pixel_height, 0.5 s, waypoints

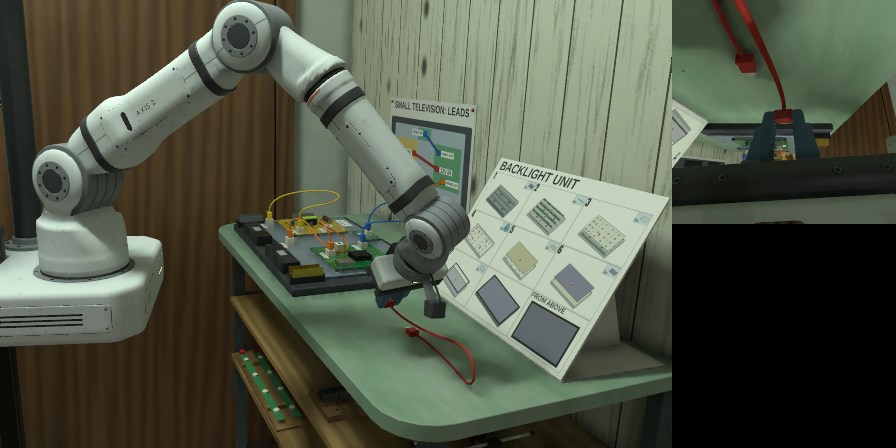R 97 364 979, -21 72 66, -92 7 -38, 17. Base. Camera 426, 1 24 97, 100 -2 0

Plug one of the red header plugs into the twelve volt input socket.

R367243125465473442483 B500500500
